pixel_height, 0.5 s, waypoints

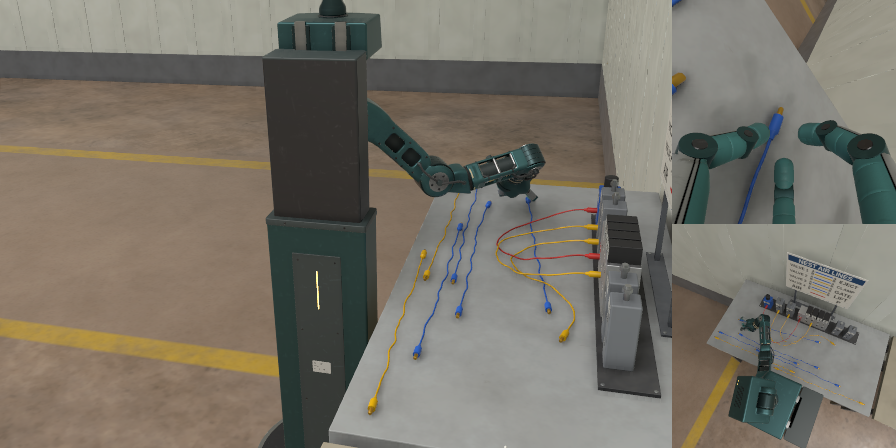R 517 815 2046, 41 56 72, 89 -42 -19, 30, tips 0 -24 153, 20 12 153, -20 12 152. Base. Camera 874, -1 40 91, 100 4 0

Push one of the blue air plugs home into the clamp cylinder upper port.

R527192032500498500499i500501500m500500500 B500500500
